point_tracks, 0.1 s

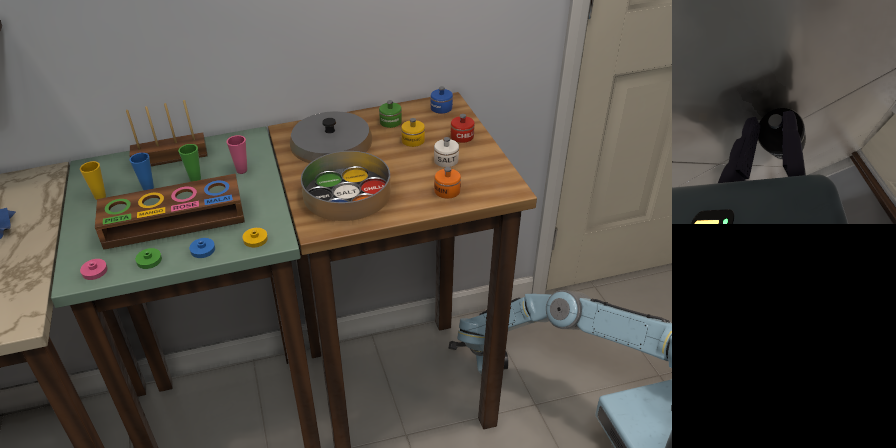R 479 420 2218, 39 54 74, 1 -81 58, 28. Base. Camera 1798, -8 -77 -63
0: (478.0, 340.7, 2.129)
1: (488.2, 363.5, 2.204)
2: (486.4, 349.4, 2.232)
base: (0.000, 0.000, 0.000)

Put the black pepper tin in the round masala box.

0: (478.2, 341.6, 2.130)
1: (488.4, 364.4, 2.205)
2: (486.5, 350.3, 2.233)
